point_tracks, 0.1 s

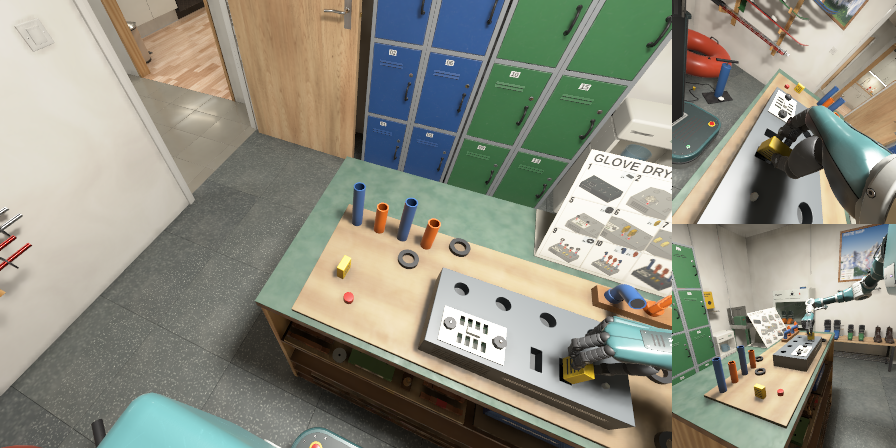R 457 256 557, -23 59 77, -90 -44 7, 15, tips 17 30 124, 24 60 126, 6 59 126, -10 43 56, -22 41 51. Base. Camera 733, 0 -62 -79
0: (652.7, 344.2, 0.464)
1: (593.8, 367.3, 0.556)
2: (575.8, 358.4, 0.558)
3: (0.017, 0.030, 0.124)
4: (0.024, 0.060, 0.126)
5: (0.006, 0.059, 0.126)
6: (-0.010, 0.043, 0.056)
7: (-0.022, 0.041, 0.051)
base: (0.000, 0.000, 0.000)

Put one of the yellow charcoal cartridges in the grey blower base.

0: (651.5, 344.8, 0.465)
1: (589.3, 365.6, 0.558)
2: (578.5, 360.3, 0.559)
3: (0.018, 0.049, 0.118)
4: (0.022, 0.050, 0.121)
5: (0.005, 0.048, 0.121)
6: (-0.011, 0.042, 0.056)
7: (-0.021, 0.041, 0.051)
